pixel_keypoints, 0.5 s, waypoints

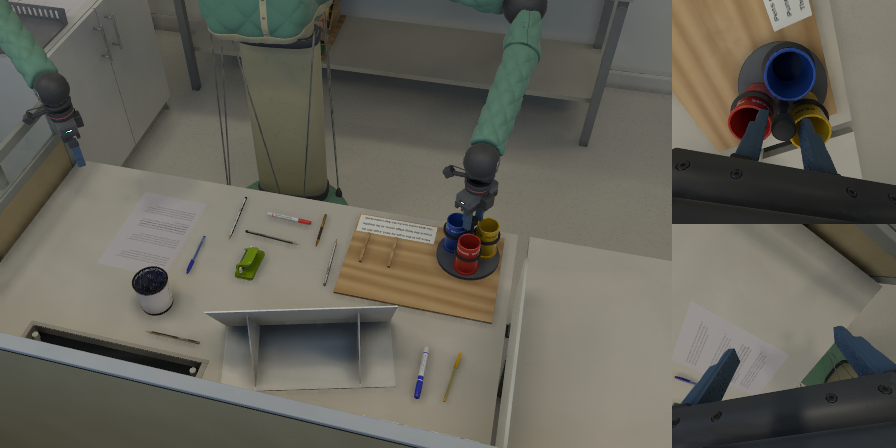R -732 -207 2018, 3 69 72, -48 -62 61, 110. L 359 -9 1884, 4 68 73, 75 -50 42, 36. Base. Camera 1519, -3 -69 -72

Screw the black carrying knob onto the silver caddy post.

R227338500 L640444500632483504637505496 B500500500
